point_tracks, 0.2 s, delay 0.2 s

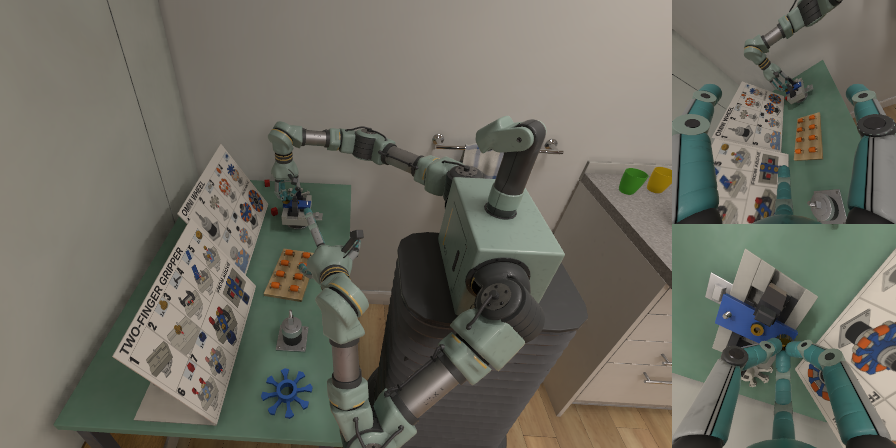R -181 -100 1385, -3 78 62, -100 -5 2, 4, tips 0 -11 147, 6 8 146, -8 4 146. L -31 42 892, -18 -42 89, 98 4 21, 142, tips 0 82 147, 71 -41 147, -71 -41 147. Base. Camera 1711, 3 -78 -62
0: (283.5, 166.5, 1.311)
1: (288.5, 195.6, 1.385)
2: (281.8, 195.2, 1.386)
3: (0.000, -0.011, 0.147)
4: (0.006, 0.008, 0.146)
5: (-0.008, 0.004, 0.146)
10: (330.3, 267.8, 0.785)
11: (355.3, 241.7, 0.909)
12: (287.0, 239.8, 0.875)
13: (0.000, 0.082, 0.147)
14: (0.071, -0.041, 0.147)
15: (-0.071, -0.041, 0.147)
base: (0.000, 0.000, 0.000)

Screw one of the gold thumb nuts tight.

0: (283.5, 167.6, 1.314)
1: (289.0, 196.9, 1.387)
2: (281.4, 195.9, 1.390)
3: (0.000, -0.008, 0.145)
4: (0.010, 0.011, 0.148)
5: (-0.012, 0.007, 0.148)
10: (330.2, 267.5, 0.786)
11: (355.3, 241.6, 0.909)
12: (286.9, 239.7, 0.875)
